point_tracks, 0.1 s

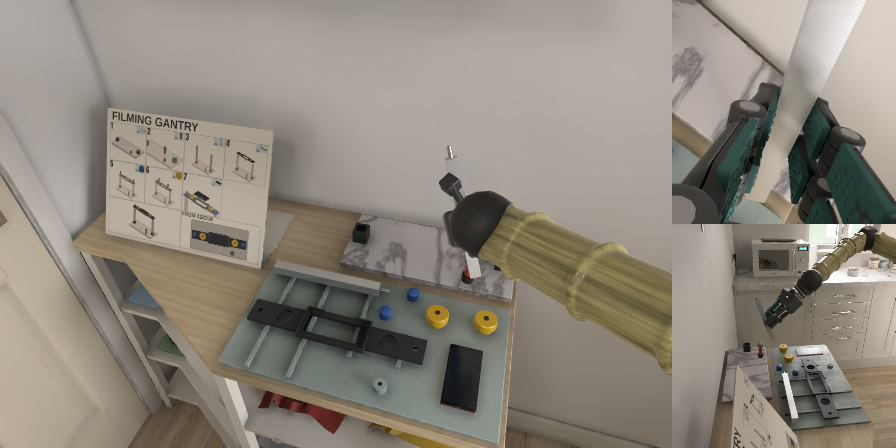R 229 0 845, 16 -1 99, 96 -23 -16, 19. Camera 765, -5 -75 -66
0: (472.6, 223.3, 0.726)
1: (453.4, 225.5, 0.848)
2: (475.8, 220.4, 0.841)

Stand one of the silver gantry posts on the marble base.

0: (492.0, 220.7, 0.735)
1: (478.3, 213.1, 0.854)
2: (490.0, 211.8, 0.850)
